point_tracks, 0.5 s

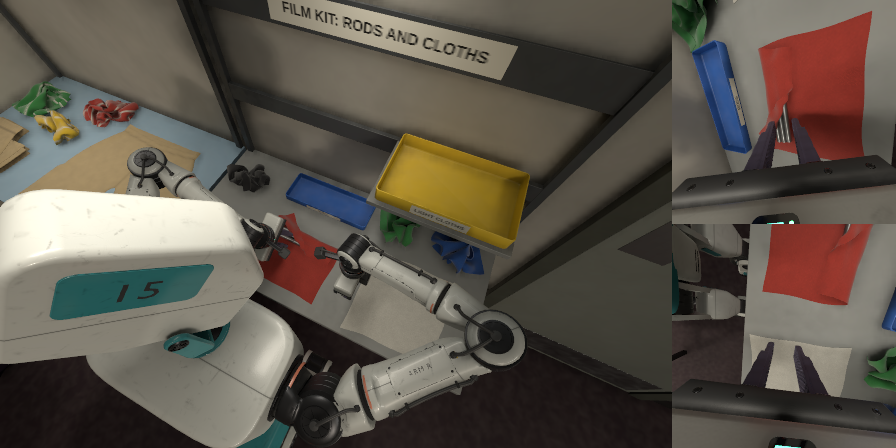R 44 188 882, 1 50 87, 44 -78 44, 37. L -163 51 992, 20 10 97, -40 92 -1, 30. Base. Camera 973, -1 -49 -87
0: (351.7, 272.9, 0.778)
1: (345.9, 296.4, 0.869)
2: (354.2, 279.1, 0.895)
10: (270.0, 236.5, 0.875)
11: (282.0, 245.6, 0.992)
12: (288.1, 231.6, 0.992)
base: (0.000, 0.000, 0.000)

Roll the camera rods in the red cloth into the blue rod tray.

0: (351.7, 272.8, 0.778)
1: (346.0, 296.3, 0.869)
2: (354.2, 279.1, 0.895)
10: (265.4, 211.5, 0.892)
11: (272.7, 232.0, 0.997)
12: (280.1, 219.1, 1.011)
